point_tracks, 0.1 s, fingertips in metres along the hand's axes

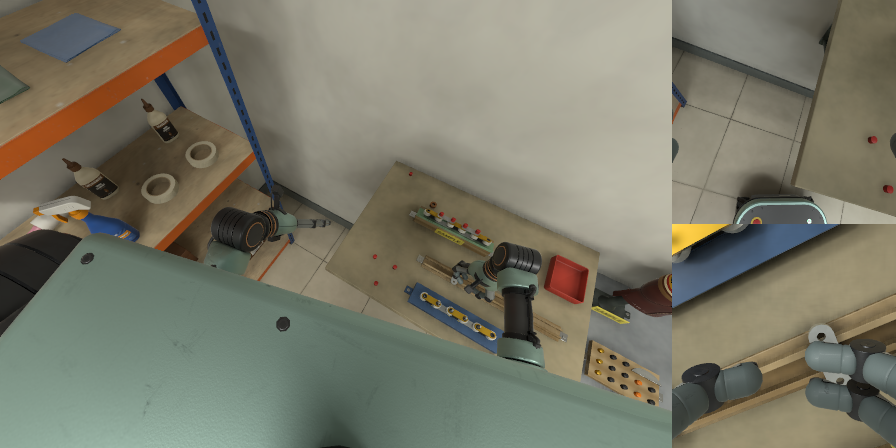R 403 189 773, -1 46 89, -59 -72 37, 23, tips 0 -21 130, 12 19 130, -12 19 130. L -97 -16 674, 34 -11 93, 93 18 -32, 126, tips 0 75 145, 12 -74 147, -12 -74 147. Base. Camera 1687, 0 -46 -89
0: (487.0, 273.3, 0.667)
1: (471.0, 290.0, 0.765)
2: (460.2, 278.8, 0.781)
3 thumb: (0.000, -0.021, 0.130)
4 index: (0.012, 0.019, 0.130)
5 middle: (-0.012, 0.019, 0.130)
10: (273.9, 221.7, 0.562)
11: (324.0, 221.8, 0.651)
12: (275.9, 212.6, 0.697)
13 thumb: (0.000, 0.075, 0.145)
14 index: (0.012, -0.074, 0.147)
15 middle: (-0.012, -0.074, 0.147)
base: (0.000, 0.000, 0.000)

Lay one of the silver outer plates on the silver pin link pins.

0: (481.8, 267.8, 0.681)
1: (467.7, 283.8, 0.781)
2: (455.9, 274.5, 0.794)
3 thumb: (0.000, -0.020, 0.130)
10: (273.9, 221.7, 0.562)
11: (324.1, 221.8, 0.651)
12: (275.9, 212.6, 0.697)
